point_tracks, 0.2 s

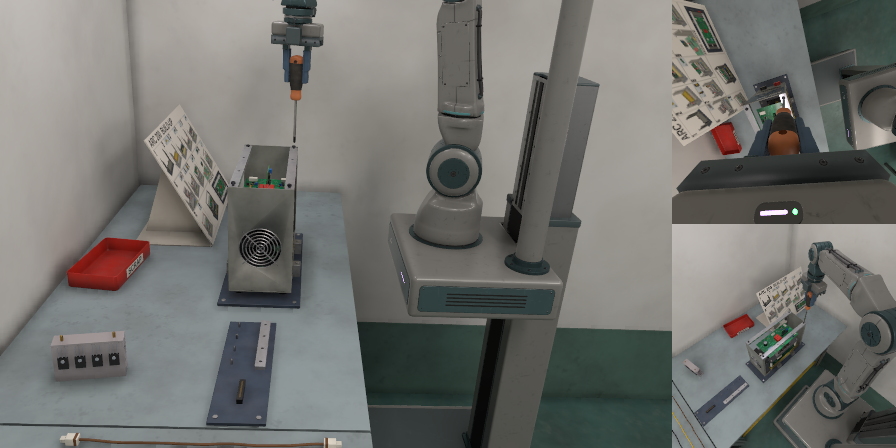R -92 -339 1409, -5 92 38, 98 12 -15, 31. Base. Camera 639, 6 -92 -38
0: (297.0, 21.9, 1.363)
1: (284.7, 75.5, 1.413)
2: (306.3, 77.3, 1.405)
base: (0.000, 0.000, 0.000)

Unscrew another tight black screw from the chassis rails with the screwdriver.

0: (296.9, 22.0, 1.363)
1: (288.3, 75.3, 1.419)
2: (302.5, 77.7, 1.397)
